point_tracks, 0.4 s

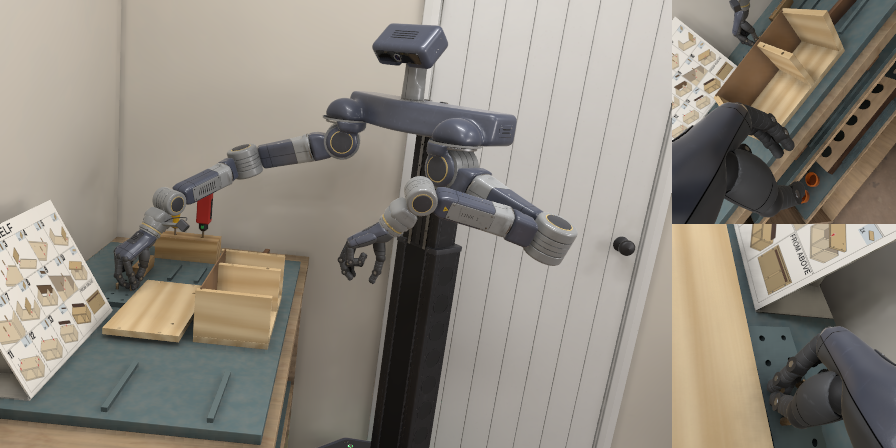R -528 156 1680, -11 96 25, -65 12 -75, 0, tips 15 38 124, 23 48 125, 7 56 125, -10 40 64, -22 39 57. L 59 117 1474, -10 96 24, 93 18 -33, 34, tips 15 -22 125, 24 -71 125, 6 -71 126, -10 -40 66, -22 -39 60. Base. Camera 678, 10 -96 -25
0: (133.0, 238.9, 1.650)
1: (135.1, 282.3, 1.687)
2: (128.2, 283.8, 1.672)
3: (0.015, 0.038, 0.124)
4: (0.023, 0.048, 0.125)
5: (0.007, 0.056, 0.125)
6: (-0.010, 0.040, 0.064)
7: (-0.022, 0.039, 0.057)
10: (366.8, 223.4, 1.444)
11: (372.2, 276.7, 1.465)
12: (349.9, 271.8, 1.483)
13: (0.015, -0.022, 0.125)
14: (0.024, -0.071, 0.125)
15: (0.006, -0.071, 0.126)
16: (-0.010, -0.040, 0.066)
17: (-0.022, -0.039, 0.060)
base: (0.000, 0.000, 0.000)

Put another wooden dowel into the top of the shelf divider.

0: (133.0, 237.6, 1.649)
1: (135.2, 281.1, 1.687)
2: (128.2, 282.6, 1.672)
3: (0.015, 0.040, 0.124)
4: (0.024, 0.052, 0.125)
5: (0.007, 0.054, 0.124)
7: (-0.021, 0.039, 0.057)
10: (366.8, 223.5, 1.444)
11: (372.2, 276.7, 1.465)
12: (349.8, 271.8, 1.483)
15: (0.006, -0.072, 0.126)
16: (-0.010, -0.041, 0.066)
17: (-0.021, -0.039, 0.059)
